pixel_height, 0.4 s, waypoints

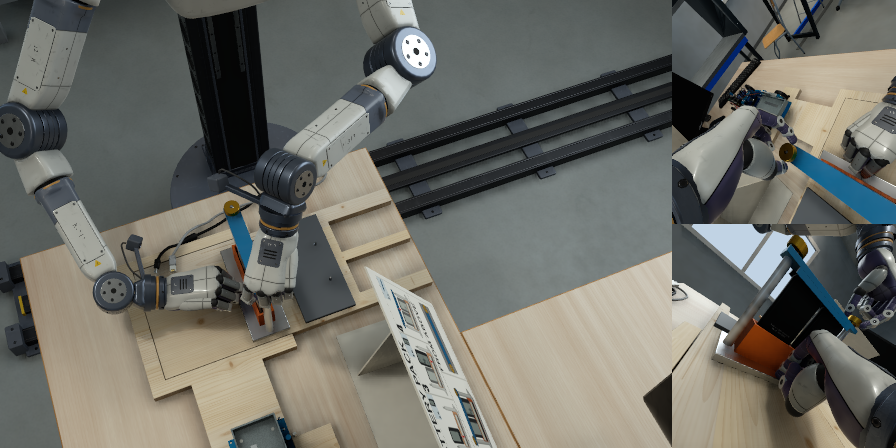R -153 1302 587, 66 75 7, 75 -66 9, 0, tips 21 44 80, 17 48 124, 6 44 74, -10 40 66, -23 39 60. L -91 1145 518, 0 100 0, 22 0 98, 7, tips -1 -30 124, 31 -59 125, 6 -45 70, -10 -42 62, -22 -41 56. Camera 1340, 2 87 49, 100 -2 0

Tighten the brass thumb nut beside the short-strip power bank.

R236294026500500502500t500500500i503485493m500500500r500500500l500500500 L263292193500500500508t517504499i485496499m500500500r500500499l500500500
